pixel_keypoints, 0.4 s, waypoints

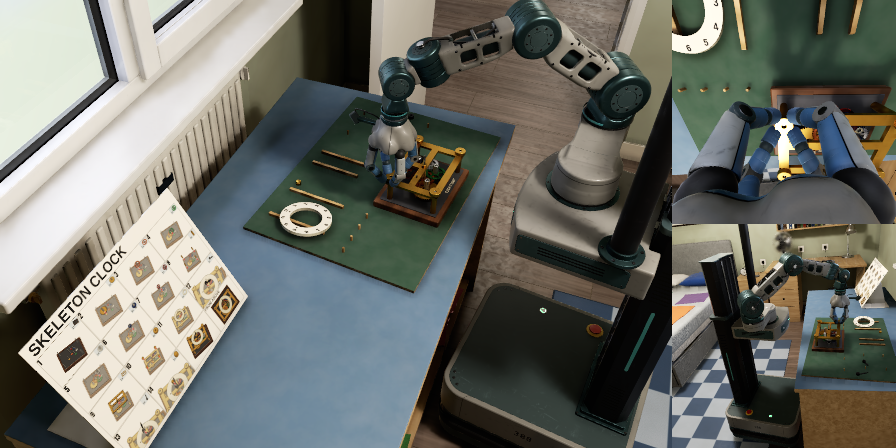R 129 -116 1606, 1 72 69, 96 -21 21, 19, tips 0 -18 157, 18 0 157, 0 19 158, -19 0 158. Base. Camera 1139, 0 -72 -70

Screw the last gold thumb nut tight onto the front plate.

R556362499549425499558422498t500502499i498500499m500497499r503500499 B500500500
